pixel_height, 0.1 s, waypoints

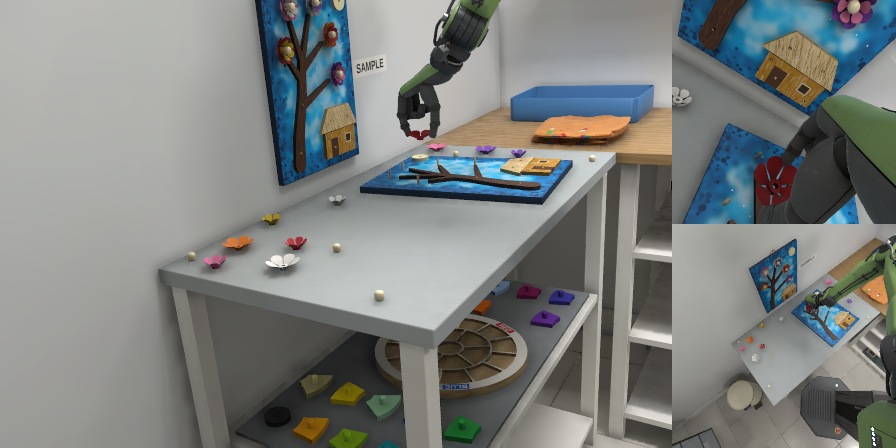R 147 255 1307, 0 100 0, -75 0 66, 28, tips 15 16 125, 15 74 126, 6 44 72, -10 40 64. Base. Camera 379, -3 32 95, 100 10 0

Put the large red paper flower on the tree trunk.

R419143096500500500498t500501500i500498500m500500500r500500500 B500500501
